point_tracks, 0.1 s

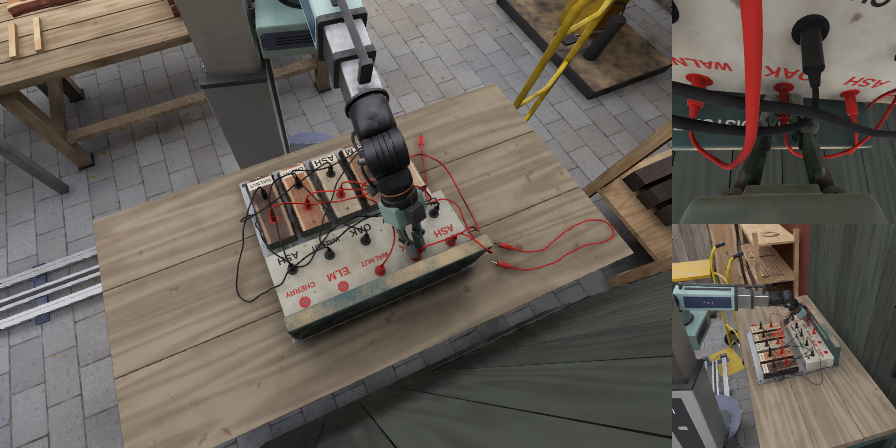R 167 48 720, 36 75 56, 79 -56 24, 12. Base. Camera 1606, -1 -41 -91
0: (399.9, 201.1, 0.653)
1: (408.8, 250.3, 0.716)
2: (419.9, 241.6, 0.724)
base: (0.000, 0.000, 0.000)

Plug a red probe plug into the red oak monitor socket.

0: (399.0, 205.2, 0.668)
1: (409.7, 251.1, 0.733)
2: (416.5, 245.7, 0.738)
